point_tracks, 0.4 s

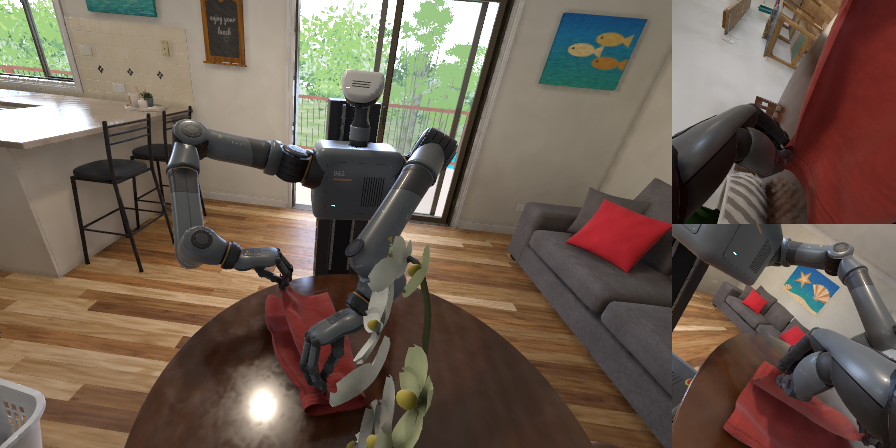R -144 144 783, 36 78 51, 90 -44 3, 0, tips 16 45 121, 24 57 125, 6 56 124, -13 50 121. L -27 290 574, -9 100 -3, 94 10 33, 0, tips 18 -45 121, 25 -61 125, 6 -59 125, -13 -53 121. Camera 1327, 9 -89 -45
0: (256.4, 244.4, 0.721)
1: (275.9, 280.3, 0.783)
2: (282.9, 276.9, 0.783)
3: (0.016, 0.045, 0.121)
4: (0.024, 0.057, 0.125)
5: (0.006, 0.056, 0.124)
6: (-0.013, 0.050, 0.121)
10: (326.7, 311.9, 0.578)
11: (325.9, 374.8, 0.578)
12: (315.9, 375.5, 0.571)
13: (0.018, -0.045, 0.121)
14: (0.025, -0.061, 0.125)
15: (0.006, -0.059, 0.125)
16: (-0.013, -0.053, 0.121)

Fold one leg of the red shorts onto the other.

0: (245.6, 260.5, 0.734)
1: (272.3, 291.4, 0.796)
2: (278.5, 287.3, 0.795)
3: (0.021, 0.069, 0.109)
4: (0.022, 0.037, 0.116)
5: (0.006, 0.046, 0.119)
10: (322.8, 320.8, 0.591)
11: (321.3, 383.5, 0.586)
12: (311.4, 384.0, 0.580)
13: (0.021, -0.068, 0.109)
14: (0.023, -0.040, 0.116)
15: (0.006, -0.049, 0.120)
